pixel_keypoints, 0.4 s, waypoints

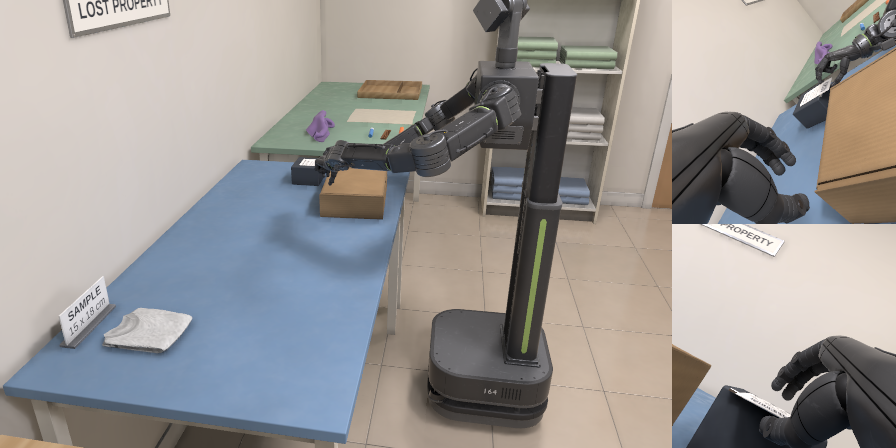R -30 -244 2259, -84 55 2, -53 -80 -27, 24, tips 13 21 104, 20 58 106, 5 58 105, -8 34 55, -18 33 50. L -25 -149 1882, -13 70 71, 35 70 -62, 26, tips 13 -20 104, 20 -59 105, 5 -59 105, -9 -34 55, -18 -33 50. Base. Camera 821, -1 -91 -42

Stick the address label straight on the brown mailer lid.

R516380500492410499488401501t500505500i500494500m500495500r500500500l500500500 L496387501495438498489423502t501501500i500499500m500500500r500500500l501500499 B500500500
